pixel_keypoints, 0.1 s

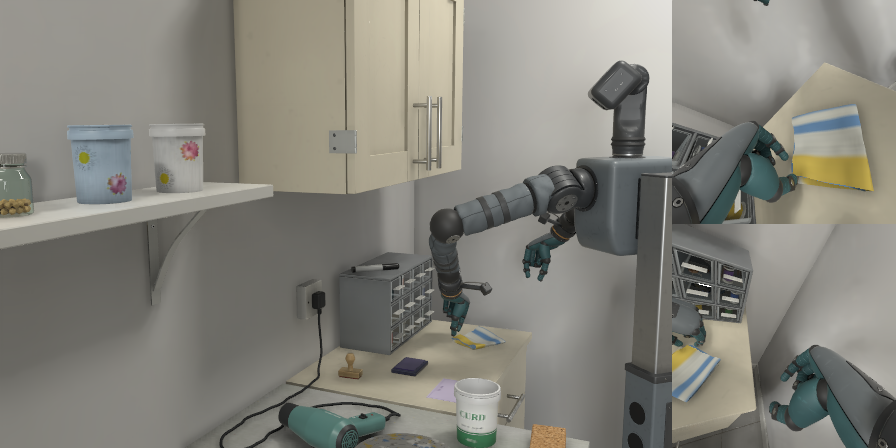R 574 147 1979, -14 99 7, -46 -13 88, 20, tips 15 23 124, 15 71 126, 6 43 75, -10 40 66, -21 39 60. L 342 299 1941, -10 96 25, -48 18 -86, 12, tips 15 -28 125, 15 -65 125, 6 -44 74, -10 -40 66, -22 -39 59. Camera 621, -1 -99 -15

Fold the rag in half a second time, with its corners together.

R703513500700576502692572498t500500500i500500499m500500500r500500500l500501499 L625604500616666500621658503t500499500i500500500m500500500r500500501l500500500
